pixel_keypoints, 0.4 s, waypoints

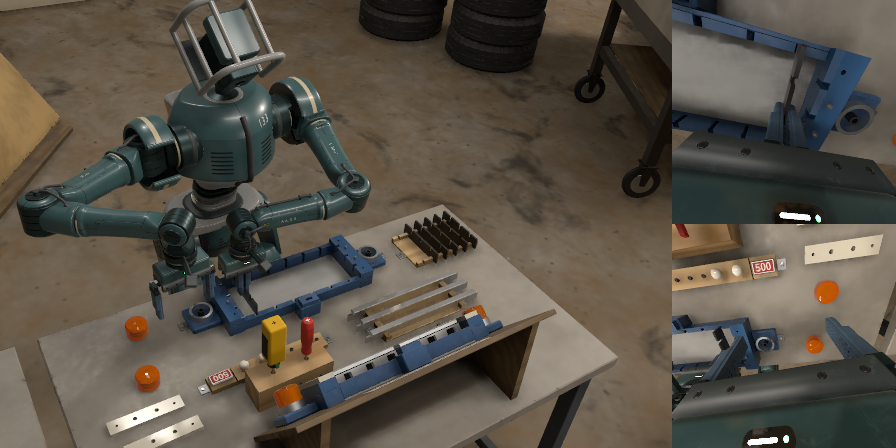R -328 170 1528, -6 79 62, -80 34 -50, 110. L -235 165 1776, -6 79 61, -85 28 -45, 4. Base. Camera 1296, 7 -79 -61

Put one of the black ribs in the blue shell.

R345553500 L406546504404601505410599503 B500500500
